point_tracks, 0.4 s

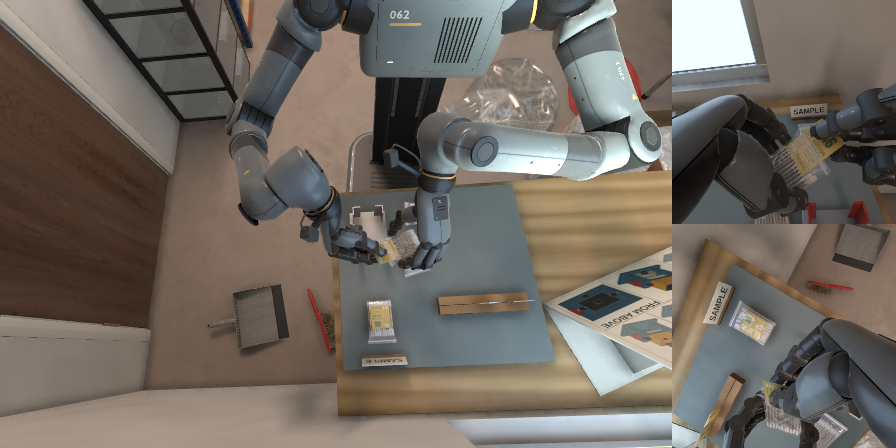R 74 55 638, 91 34 23, -38 46 80, 0, tips 17 38 123, 24 54 125, 6 53 125, -14 43 56. L 125 45 663, -38 48 79, -35 -87 35, 48, tips 17 -12 124, 26 -77 124, 6 -76 125, -15 -75 121. Base. Camera 786, -7 -34 -94
0: (315.4, 231.0, 0.610)
1: (377.7, 250.3, 0.630)
2: (372.6, 254.6, 0.646)
3: (0.017, 0.038, 0.123)
4: (0.024, 0.054, 0.125)
5: (0.006, 0.053, 0.125)
6: (-0.014, 0.043, 0.056)
10: (438.2, 215.4, 0.567)
11: (392.7, 230.8, 0.675)
12: (407.4, 262.1, 0.651)
13: (0.017, -0.012, 0.124)
14: (0.026, -0.077, 0.124)
15: (0.006, -0.076, 0.125)
16: (-0.015, -0.075, 0.121)
base: (0.000, 0.000, 0.000)

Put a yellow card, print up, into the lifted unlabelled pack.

0: (315.4, 231.0, 0.610)
1: (380.5, 248.0, 0.621)
2: (370.0, 256.8, 0.654)
3: (0.017, 0.028, 0.123)
4: (0.025, 0.064, 0.125)
5: (0.006, 0.069, 0.124)
6: (-0.014, 0.042, 0.061)
10: (438.3, 215.3, 0.567)
11: (394.3, 234.1, 0.671)
12: (405.8, 258.5, 0.652)
13: (0.018, -0.032, 0.121)
14: (0.025, -0.066, 0.123)
15: (0.006, -0.069, 0.123)
16: (-0.015, -0.073, 0.121)
